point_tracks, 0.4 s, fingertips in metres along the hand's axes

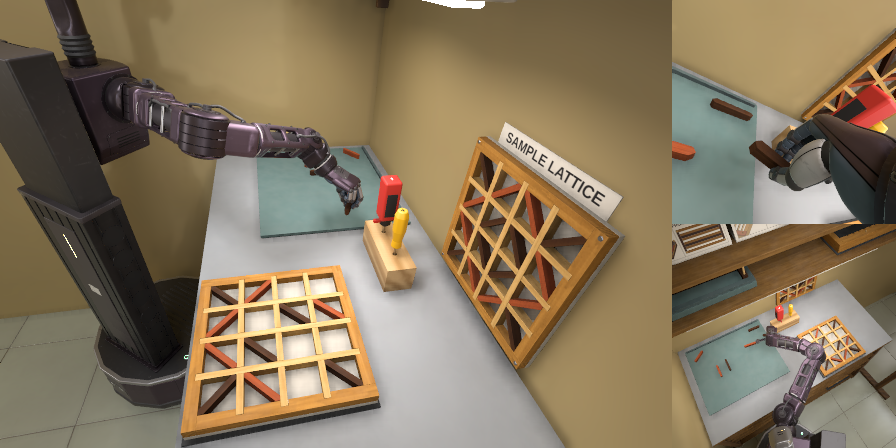R 38 -57 934, 9 79 61, 96 10 -27, 8, tips 12 28 105, 20 49 106, 5 49 106, -8 35 48, -18 34 44. Base. Camera 614, 5 -79 -61
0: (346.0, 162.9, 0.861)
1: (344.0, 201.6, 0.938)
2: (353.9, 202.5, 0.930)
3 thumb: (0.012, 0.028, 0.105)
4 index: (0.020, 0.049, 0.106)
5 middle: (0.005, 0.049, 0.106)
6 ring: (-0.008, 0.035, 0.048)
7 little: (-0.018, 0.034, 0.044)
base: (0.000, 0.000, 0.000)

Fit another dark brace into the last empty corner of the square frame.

0: (332.5, 182.7, 0.783)
1: (335.2, 223.8, 0.857)
2: (342.5, 224.9, 0.849)
3 thumb: (0.014, 0.037, 0.102)
4 index: (0.019, 0.044, 0.104)
5 middle: (0.005, 0.045, 0.104)
